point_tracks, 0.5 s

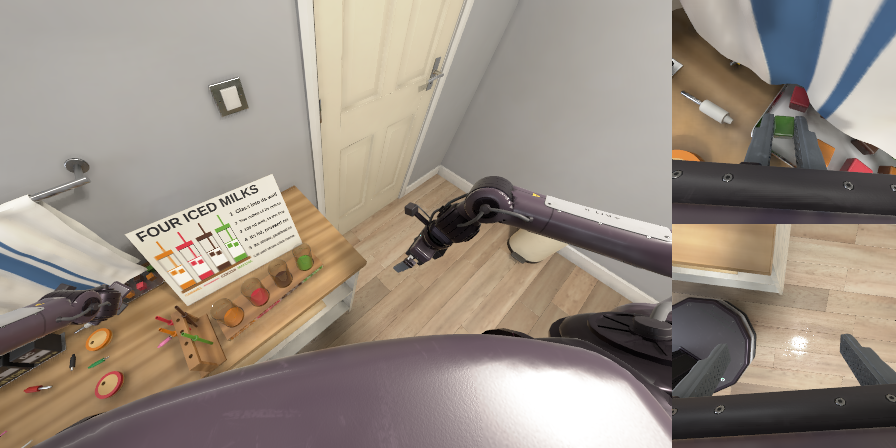R 211 86 649, -20 42 88, 64 -63 44, 110. L -707 244 708, -61 22 76, 39 -75 53, 19. Base. Camera 746, 0 -58 -82
0: (431.9, 237.4, 0.543)
1: (396.3, 268.6, 0.621)
2: (418.6, 237.7, 0.678)
10: (105.1, 301.8, 0.617)
11: (116.9, 294.3, 0.719)
12: (105.5, 306.0, 0.698)
base: (0.000, 0.000, 0.000)

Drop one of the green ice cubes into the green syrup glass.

0: (431.9, 237.3, 0.543)
1: (396.3, 268.6, 0.621)
2: (418.6, 237.7, 0.678)
10: (96.6, 298.5, 0.584)
11: (110.3, 291.5, 0.685)
12: (98.8, 302.6, 0.666)
